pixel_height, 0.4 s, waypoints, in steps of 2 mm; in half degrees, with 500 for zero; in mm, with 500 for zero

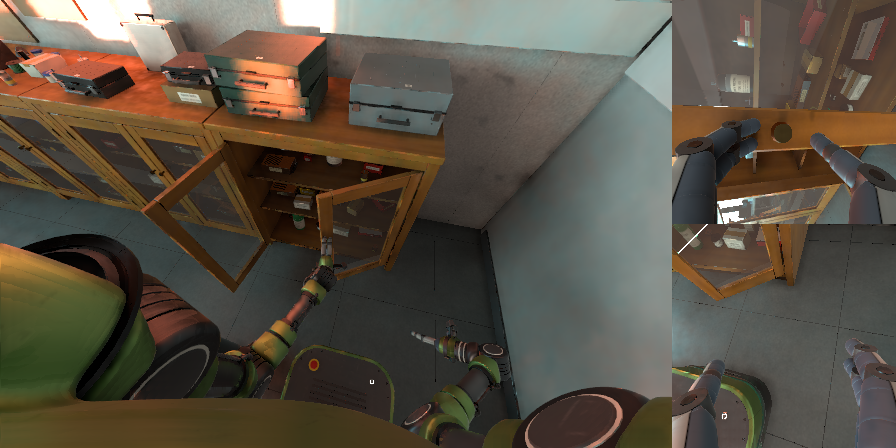R 376 963 167, -10 85 51, 99 8 7, 126, tips 0 -75 146, 12 74 147, -12 74 147. L -37 853 497, 4 22 98, 0 98 -22, 55, tips 0 38 145, 12 -34 146, -12 -36 146. Camera 1472, 0 81 58, 100 0 0

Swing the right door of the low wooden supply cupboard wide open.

R431332254 L313251306490534502571t500538500i500460501m500466502
